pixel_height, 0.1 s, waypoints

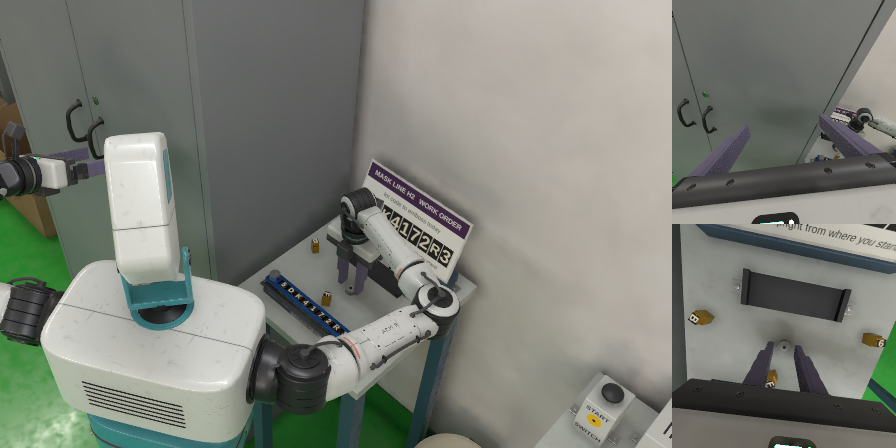R 104 1372 1141, 0 100 0, 74 0 -67, 38. L -404 1001 1134, 57 37 73, 81 -34 -47, 128. Base. Camera 1405, 4 72 70, 100 -5 0

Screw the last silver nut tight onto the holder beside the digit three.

R349286017500502500500 L105155405 B499500500
